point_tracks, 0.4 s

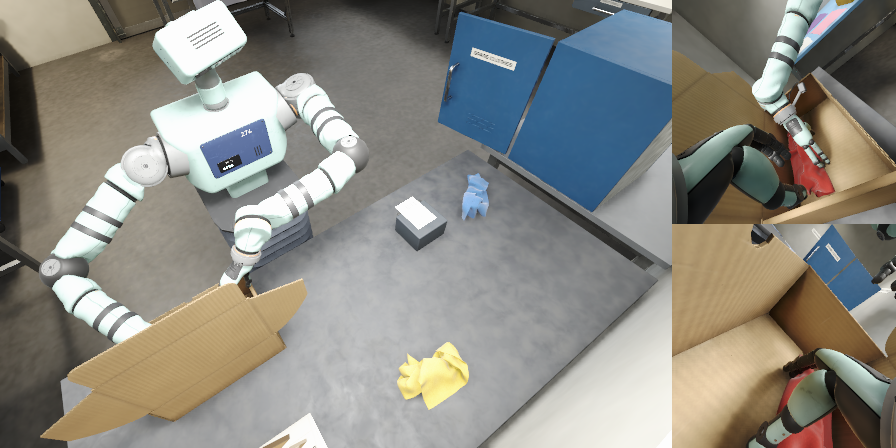R -318 330 922, 8 60 79, 83 -48 28, 81, tips 12 -10 103, 18 87 105, 4 88 105. L -237 167 826, 7 61 79, 62 -65 44, 35, tips 12 -16 104, 18 -63 105, 3 -63 105. Base. Camera 925, -7 -60 -79
0: (202.9, 326.8, 0.827)
1: (202.6, 353.1, 0.908)
2: (236.5, 332.0, 0.936)
3: (0.012, -0.010, 0.103)
4: (0.018, 0.087, 0.105)
5: (0.004, 0.088, 0.105)
10: (222.8, 266.0, 0.731)
11: (247.5, 282.5, 0.838)
12: (230.9, 298.8, 0.814)
13: (0.012, -0.016, 0.104)
14: (0.018, -0.063, 0.105)
15: (0.003, -0.063, 0.105)
base: (0.000, 0.000, 0.000)

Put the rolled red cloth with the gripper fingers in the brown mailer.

0: (204.3, 330.3, 0.821)
1: (203.9, 356.5, 0.902)
2: (238.0, 335.2, 0.930)
3: (0.012, -0.009, 0.104)
4: (0.018, 0.088, 0.105)
10: (222.8, 265.9, 0.731)
11: (247.5, 282.4, 0.838)
12: (230.8, 298.8, 0.814)
13: (0.013, -0.015, 0.104)
